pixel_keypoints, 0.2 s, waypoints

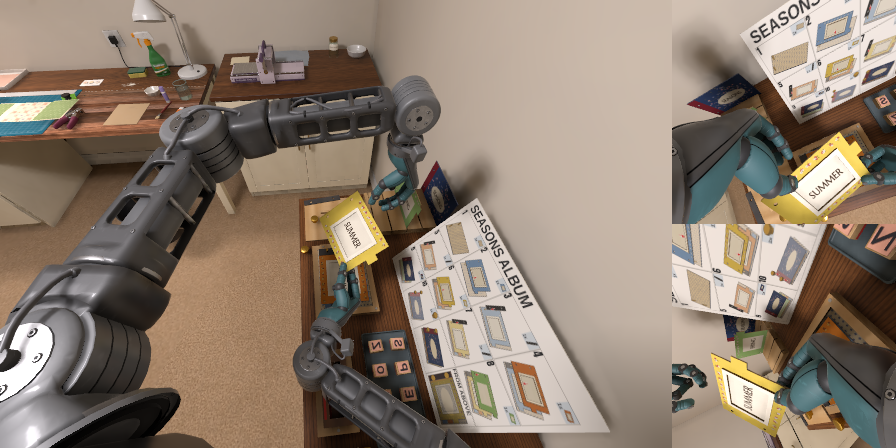R 23 107 624, -4 -95 30, 59 22 77, 0, tips 15 41 123, 21 53 125, 7 51 124, -10 43 56. L 100 -51 593, -58 58 56, -77 -19 -61, 22, tips 16 -28 125, 24 -65 125, 7 -66 125, -10 -41 66. Base. Head 48 55. Camera 686, 0 -58 -82

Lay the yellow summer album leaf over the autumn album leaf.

R503650489502570502506572503t504533482i499482491m498485491r500500500 L569396516529452534545458530t500500499i500500500m500500500r500500500 B500500500
